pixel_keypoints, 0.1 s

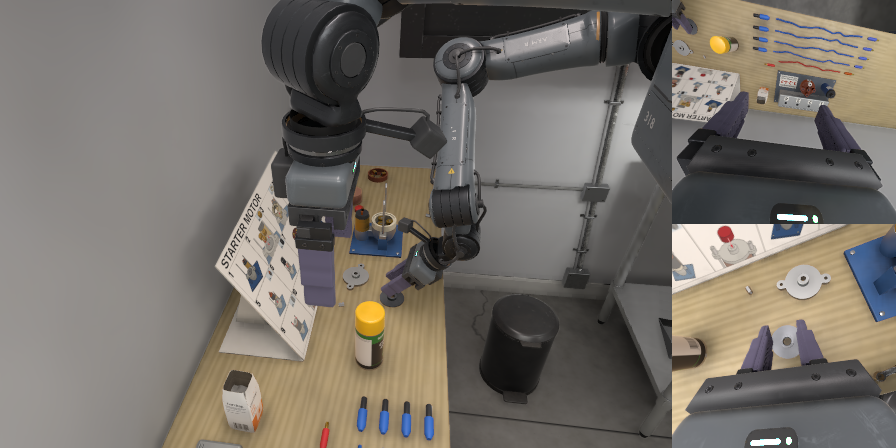R 123 132 1062, -59 50 63, 32 -58 75, 35. L -6 34 483, 3 80 60, -17 60 -78, 94. Base. Camera 797, -3 -80 -60

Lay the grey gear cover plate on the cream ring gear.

R592552502 L488391500 B500500500
